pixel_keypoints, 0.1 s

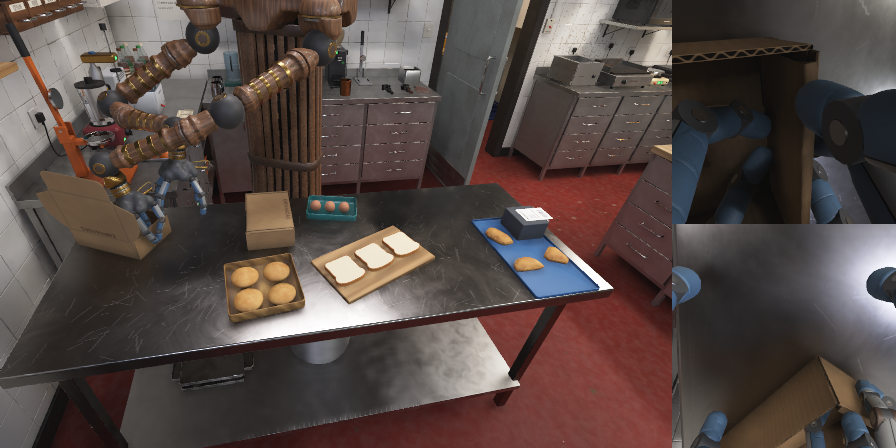R -585 -72 1364, -11 91 40, -30 35 -89, 177, tips 0 -98 179, 98 0 179, 0 98 179, -97 0 179. L -632 49 1261, 32 83 47, 85 -47 25, 17, tips 0 12 177, 26 -3 176, 2 -25 176, -11 1 178. Base. Camera 1723, 4 -81 -59

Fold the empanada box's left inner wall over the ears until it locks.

R343428502361461500329486514t500501500i500500500m499479503r500500500 L299476500322517498315521502t500494496i496504498m497506497r512499493 B500500500
